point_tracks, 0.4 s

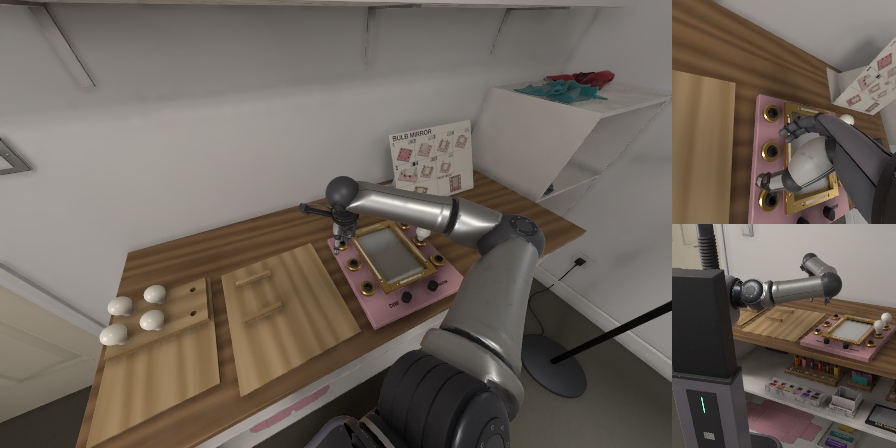R 13 55 610, -11 89 44, 31 -39 87, 57, tips 12 4 104, 20 74 105, 5 74 105, -9 34 55. Base. Head -40 43. Camera 599, 0 -73 -68
0: (345.4, 202.3, 0.557)
1: (335.3, 250.4, 0.577)
2: (343.6, 236.9, 0.644)
3: (0.012, 0.004, 0.104)
4: (0.020, 0.074, 0.105)
5: (0.005, 0.074, 0.105)
6: (-0.009, 0.034, 0.055)
base: (0.000, 0.000, 0.000)
head: (-0.700, 0.749)

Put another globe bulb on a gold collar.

0: (290.0, 214.5, 0.521)
1: (297.7, 265.2, 0.547)
2: (294.5, 247.4, 0.613)
5: (0.005, 0.075, 0.105)
